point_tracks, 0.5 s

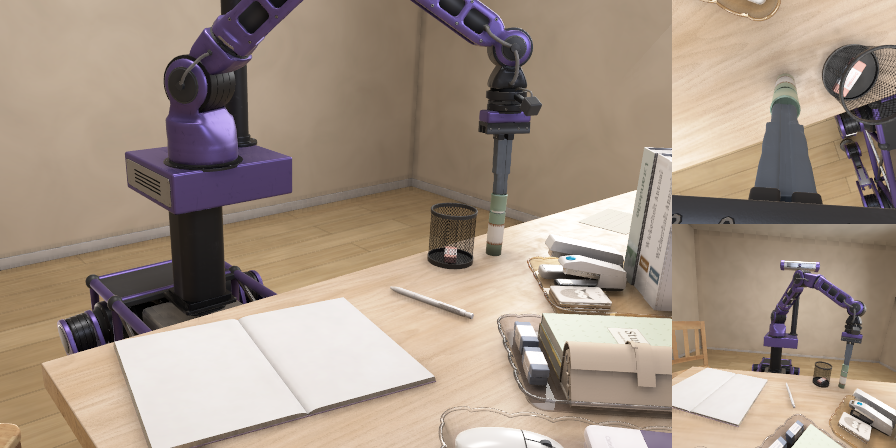R 298 -67 1193, 0 97 26, -98 5 -19, 0. Camera 1193, 2 -95 -32
0: (503.6, 119.4, 1.162)
1: (504.2, 185.8, 1.195)
2: (493.9, 186.2, 1.191)

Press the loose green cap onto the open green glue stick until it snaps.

0: (507.0, 137.1, 1.155)
1: (500.8, 201.4, 1.201)
2: (490.6, 201.3, 1.196)
